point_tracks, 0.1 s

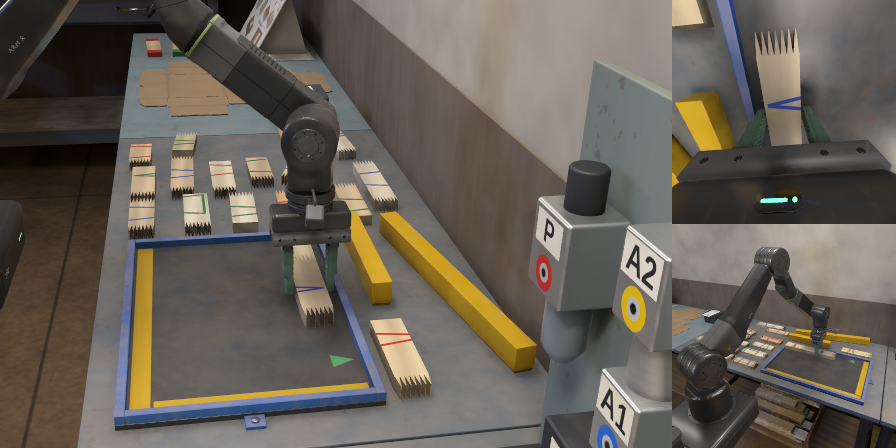R -39 87 1257, -2 91 40, -98 6 -18, 49. Base. Camera 619, 2 -91 -41
0: (309.0, 206.7, 1.209)
1: (331.3, 280.6, 1.263)
2: (285.0, 283.8, 1.251)
base: (0.000, 0.000, 0.000)

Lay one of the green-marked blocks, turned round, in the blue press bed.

0: (309.1, 200.0, 1.205)
1: (331.5, 274.5, 1.259)
2: (285.1, 277.7, 1.247)
